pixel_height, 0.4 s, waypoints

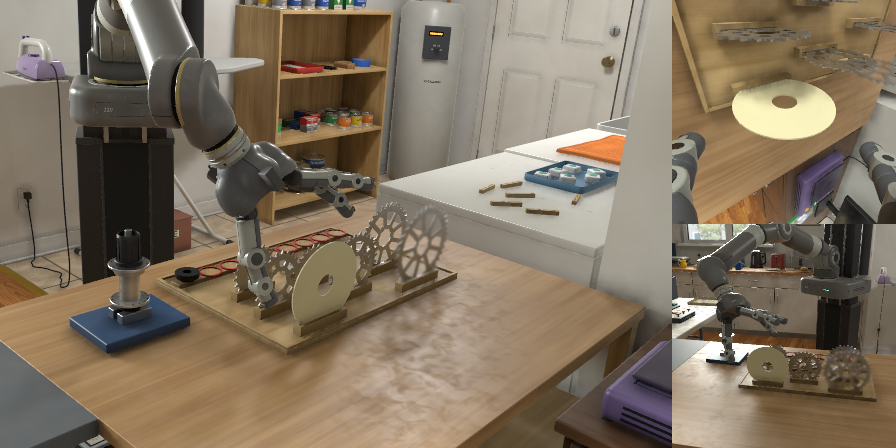R -18 377 987, 58 79 21, 57 -58 58, 152, tips 0 -90 176, 30 125 157, 0 87 178, -30 125 157. Base. Camera 529, 2 32 95, 100 -7 0

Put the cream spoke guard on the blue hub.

R321279087t500500500i500500500m500500500r500500500
